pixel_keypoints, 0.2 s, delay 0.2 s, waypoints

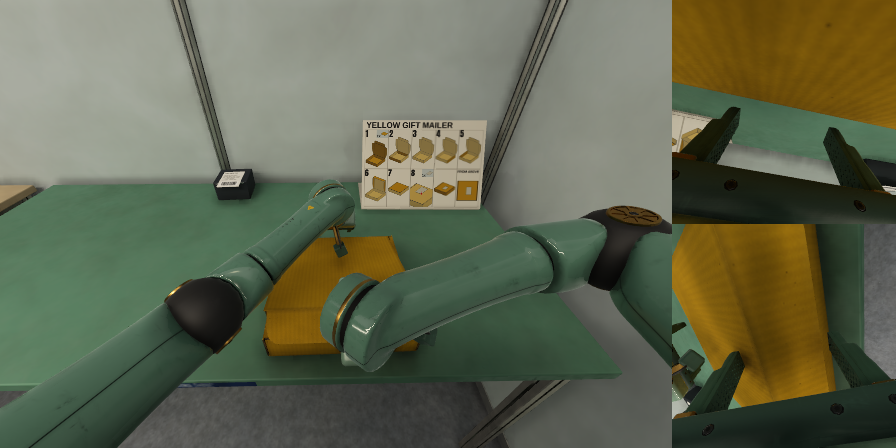R 29 167 456, 0 34 94, 3 94 -34, 88. L -14 11 713, -2 25 97, -100 2 -3, 88. Base. Head 0 38. Camera 526, 0 -79 -61

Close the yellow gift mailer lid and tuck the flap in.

R521640501514595499517689502 L494486501474505501514504501 B500500500 E500502
